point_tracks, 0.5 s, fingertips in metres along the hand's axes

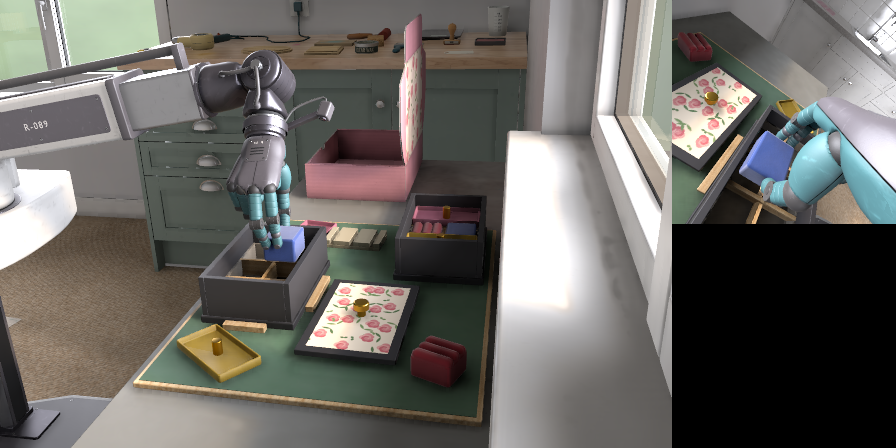R -85 10 1014, 14 92 36, -23 38 -89, 48, tips 15 15 122, 24 77 123, 6 78 123, -8 28 65, -17 31 57. Base. Camera 502, -4 -92 -38
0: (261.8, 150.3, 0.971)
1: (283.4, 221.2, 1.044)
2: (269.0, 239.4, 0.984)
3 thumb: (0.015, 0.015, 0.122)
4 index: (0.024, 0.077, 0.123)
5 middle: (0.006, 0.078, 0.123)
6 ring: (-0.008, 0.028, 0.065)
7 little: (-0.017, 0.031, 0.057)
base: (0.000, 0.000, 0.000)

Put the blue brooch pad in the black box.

0: (264.4, 176.3, 0.985)
1: (283.8, 246.3, 1.052)
2: (272.8, 261.6, 1.005)
3 thumb: (0.016, 0.036, 0.117)
4 index: (0.023, 0.067, 0.122)
5 middle: (0.006, 0.066, 0.121)
7 little: (-0.017, 0.031, 0.058)
